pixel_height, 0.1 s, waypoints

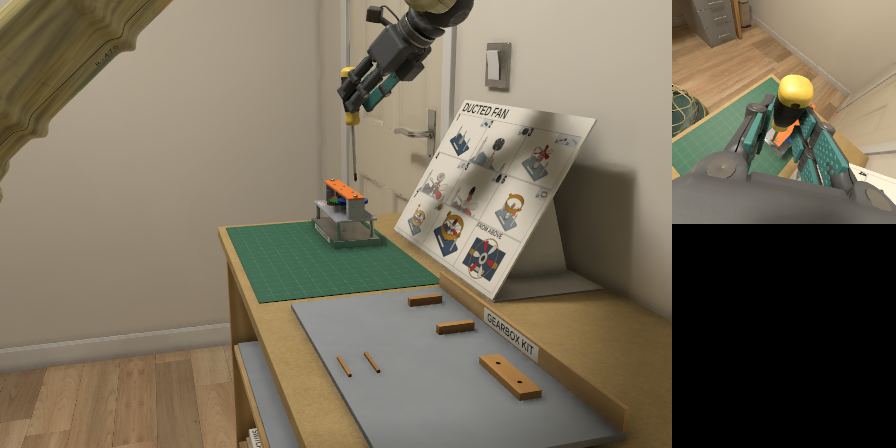R 41 75 1174, -55 66 50, 69 2 73, 32. Base. Camera 360, 0 25 97, 100 1 0

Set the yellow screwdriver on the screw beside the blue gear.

R359096282502501500488 B500500501
